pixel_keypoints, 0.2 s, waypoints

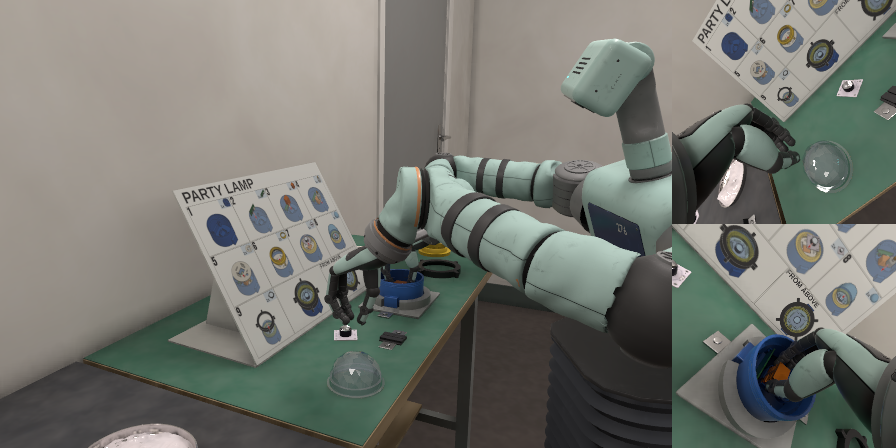R 128 123 1057, 0 98 21, -87 -10 48, 19, tips 13 23 105, 18 54 106, 3 55 105. L 26 129 738, 1 97 22, 89 9 -45, 7, tips 12 -29 104, 18 -49 105, 4 -49 106. Camera 401, -1 -97 -23

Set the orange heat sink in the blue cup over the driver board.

R564503499567590502556588496t500505499i500496499m500499500 L517511500524637502510632499t500500500i500500500m500500500
